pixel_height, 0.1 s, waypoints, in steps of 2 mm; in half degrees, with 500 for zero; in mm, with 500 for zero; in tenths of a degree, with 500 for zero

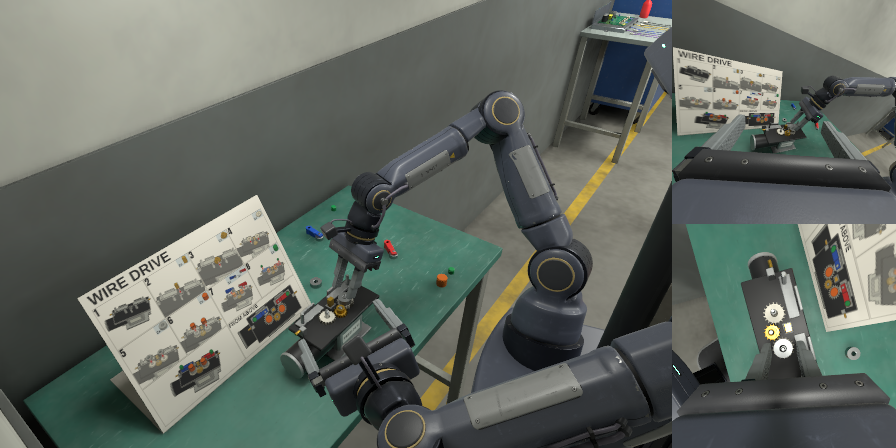R 2 720 759, -26 94 -22, -64 0 77, 36. L -1 520 463, -33 21 92, 89 -26 38, 110. Base. Camera 1664, -1 59 81, 100 2 0

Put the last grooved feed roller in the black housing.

R344280478500500500510 L342328572 B500500500
